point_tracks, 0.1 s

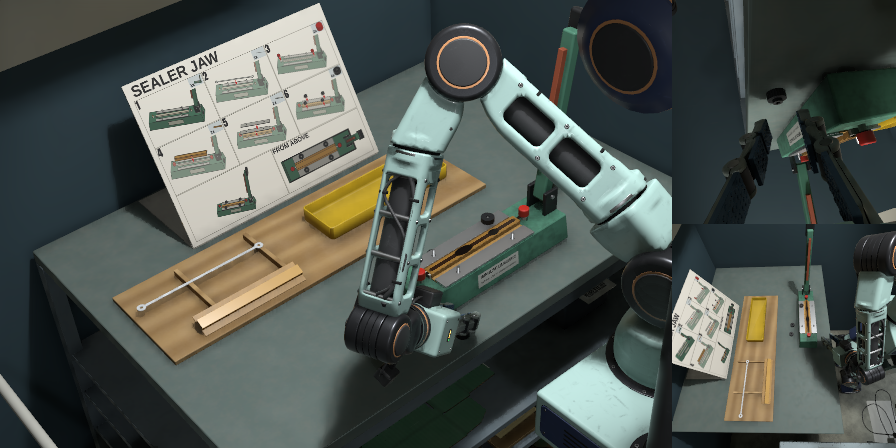R 182 139 1592, 46 1 89, -85 -27 44, 32. Base. Camera 1151, -8 -79 -61
0: (425.7, 321.8, 1.485)
1: (472.3, 321.3, 1.580)
2: (440.8, 310.5, 1.604)
base: (0.000, 0.000, 0.000)

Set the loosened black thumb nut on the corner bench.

0: (426.8, 324.6, 1.491)
1: (473.1, 323.9, 1.586)
2: (441.8, 313.1, 1.609)
